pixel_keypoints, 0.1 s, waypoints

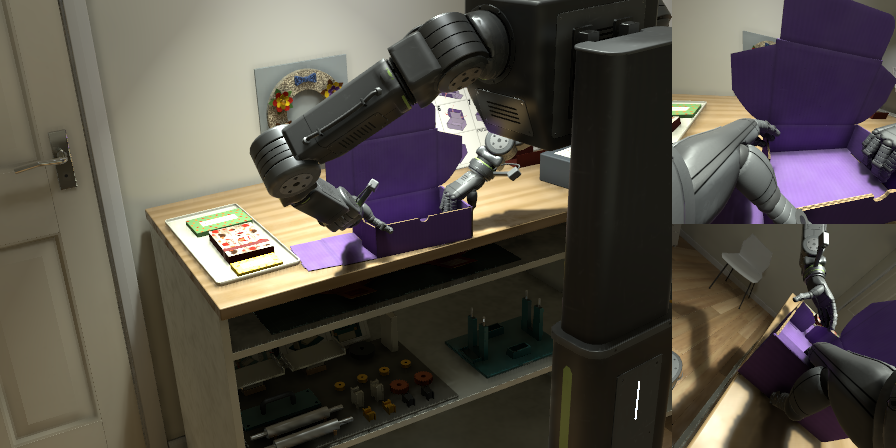R 280 -4 1823, -4 93 37, -94 9 -33, 3, tips 14 30 103, 17 45 105, 8 45 105, -10 47 100, -23 48 91. L 89 -11 1740, 70 39 60, 45 41 -79, 81, tips 12 23 97, 18 -98 99, 5 -99 100, -13 -99 97, -24 -96 80. Base. Camera 1597, -7 -92 -40

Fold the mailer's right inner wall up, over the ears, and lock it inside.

R626431503624503502618505503t504535479i499478488m497488494r499499500l500500501 L500458502551506501527477501t500501499i500497498m497495496r503494496l500496496 B500500500
